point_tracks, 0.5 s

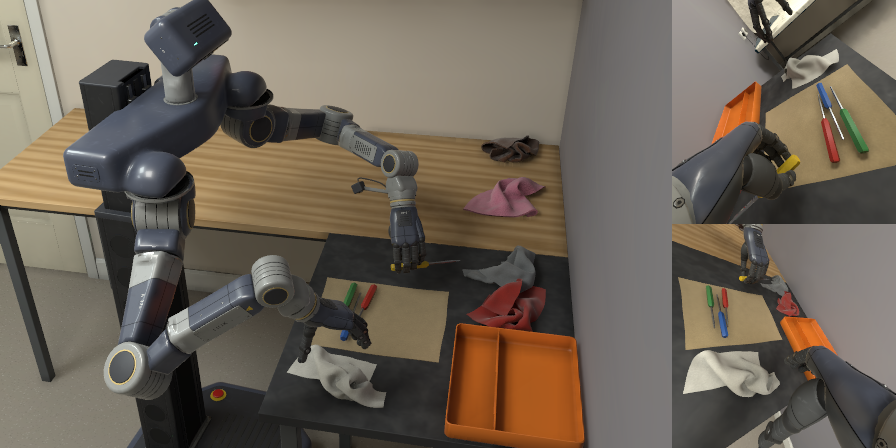R -11 234 1452, 2 84 54, 88 -27 39, 96, tips 15 -12 123, 21 106 124, 4 106 125, -13 107 122, -28 104 102. L 151 96 1800, 6 84 54, -5 -54 84, 12, tips 16 -34 124, 21 -62 125, 4 -60 126, -12 -57 121, -28 -58 109. Base. Camera 1129, -1 -84 -54
0: (328.1, 295.7, 1.387)
1: (302.2, 355.8, 1.429)
2: (355.9, 335.7, 1.475)
3: (0.015, -0.012, 0.123)
4: (0.021, 0.106, 0.124)
5: (0.004, 0.106, 0.125)
6: (-0.013, 0.107, 0.122)
7: (-0.028, 0.104, 0.102)
10: (398.4, 220.9, 1.735)
11: (398.2, 259.5, 1.814)
12: (399.9, 267.5, 1.787)
13: (0.016, -0.034, 0.124)
14: (0.021, -0.062, 0.125)
15: (0.004, -0.060, 0.126)
16: (-0.012, -0.057, 0.121)
17: (-0.028, -0.058, 0.109)
base: (0.000, 0.000, 0.000)

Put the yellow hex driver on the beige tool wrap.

0: (328.1, 295.8, 1.387)
1: (302.2, 355.8, 1.429)
2: (355.9, 335.7, 1.475)
10: (387.3, 229.8, 1.694)
11: (386.5, 270.1, 1.769)
12: (390.6, 274.9, 1.753)
13: (0.015, -0.054, 0.117)
14: (0.021, -0.051, 0.121)
15: (0.005, -0.053, 0.122)
16: (-0.012, -0.056, 0.121)
